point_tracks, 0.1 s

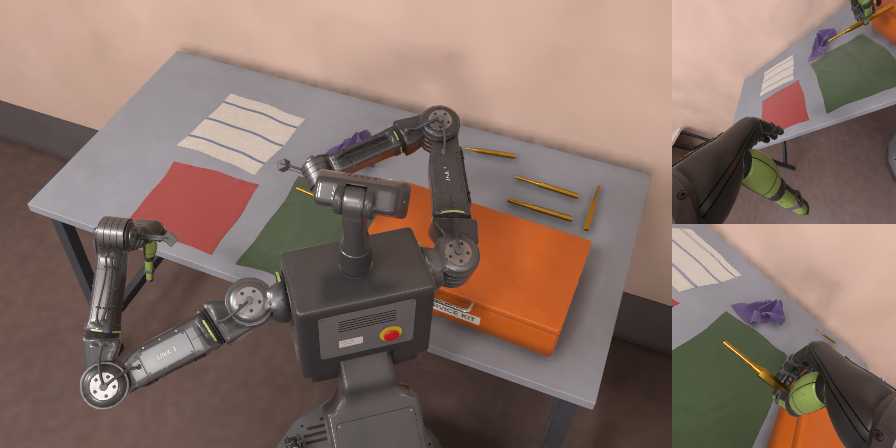R -5 -58 1940, 3 67 74, 41 -69 60, 10, tips 15 33 124, 21 58 125, 3 57 125, -12 55 121, -28 54 109. L -405 75 1742, 2 67 74, -12 73 -67, 96, tips 15 12 123, 21 -106 124, 4 -106 125, -13 -107 122, -28 -104 102. Base. Camera 1562, -2 -67 -74
0: (331.7, 165.6, 1.851)
1: (330.6, 204.0, 1.931)
2: (335.5, 196.0, 1.949)
3: (0.015, 0.033, 0.124)
4: (0.021, 0.058, 0.125)
5: (0.003, 0.057, 0.125)
6: (-0.012, 0.055, 0.121)
7: (-0.028, 0.054, 0.109)
10: (145.2, 220.2, 1.654)
11: (148.8, 276.1, 1.704)
12: (162.7, 237.0, 1.781)
13: (0.015, 0.012, 0.123)
14: (0.021, -0.106, 0.124)
15: (0.004, -0.106, 0.125)
16: (-0.013, -0.107, 0.122)
17: (-0.028, -0.104, 0.102)
base: (0.000, 0.000, 0.000)

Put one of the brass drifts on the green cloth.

0: (318.5, 171.4, 1.848)
1: (318.5, 208.3, 1.931)
2: (321.9, 203.0, 1.943)
3: (0.015, 0.054, 0.116)
4: (0.020, 0.047, 0.121)
5: (0.004, 0.049, 0.121)
6: (-0.012, 0.053, 0.121)
7: (-0.028, 0.055, 0.109)
10: (145.2, 220.1, 1.654)
11: (148.8, 276.0, 1.703)
12: (162.8, 236.8, 1.781)
